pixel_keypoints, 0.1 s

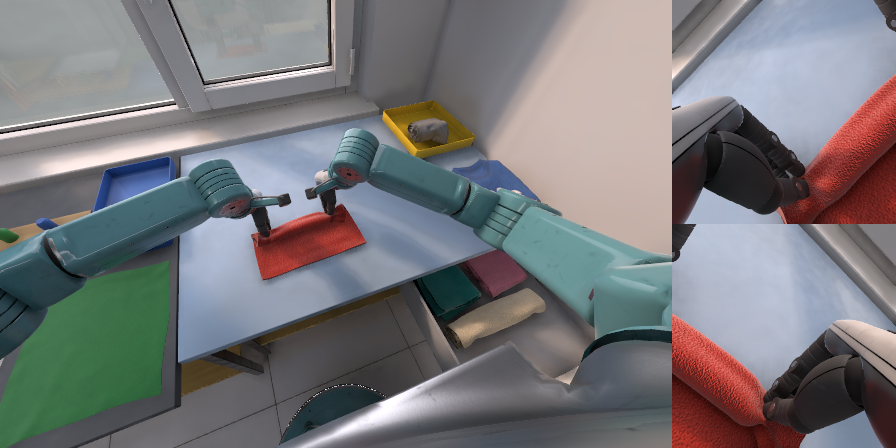R -20 -39 610, 1 70 71, -39 -65 65, 0, tips 14 37 125, 20 44 124, 4 49 126. L -169 9 577, 10 69 71, 29 66 -69, 1, tips 16 -32 125, 22 -48 125, 4 -50 125. Base. Head -20 54. Camera 1205, 0 -58 -81

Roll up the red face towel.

R489414505493480504490473504t503517494i500495498m501494496 L410446501429509505428503497t500482495i498510496m501506498 B500500500
